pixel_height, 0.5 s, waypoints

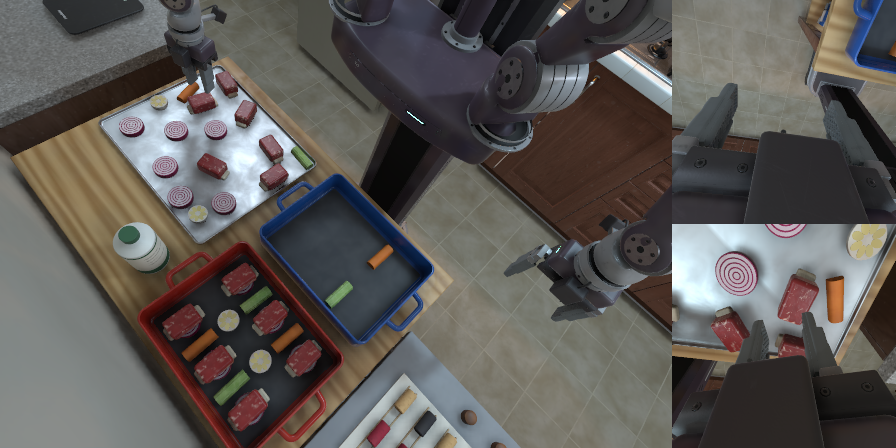R -230 669 666, 1 100 -1, -89 1 46, 38. L 438 543 149, 0 100 0, -69 0 72, 94. Base. Camera 774, 14 90 42, 99 -15 0

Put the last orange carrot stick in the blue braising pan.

R182075068501497501500 L536289231 B500500500
